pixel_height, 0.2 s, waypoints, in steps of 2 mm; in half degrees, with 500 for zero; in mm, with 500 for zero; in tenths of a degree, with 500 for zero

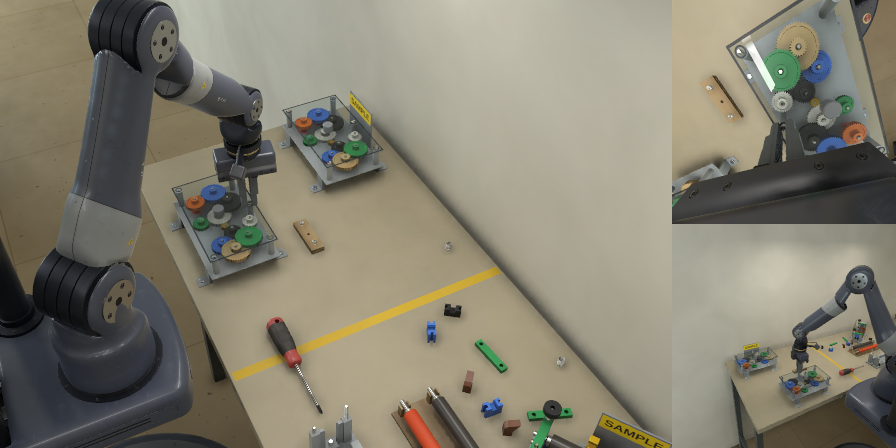R -176 997 1098, 0 100 -1, -96 -1 -28, 8. Base. Camera 1907, 0 70 72, 100 1 0

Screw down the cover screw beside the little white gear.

R248198455500551499515 B500500500
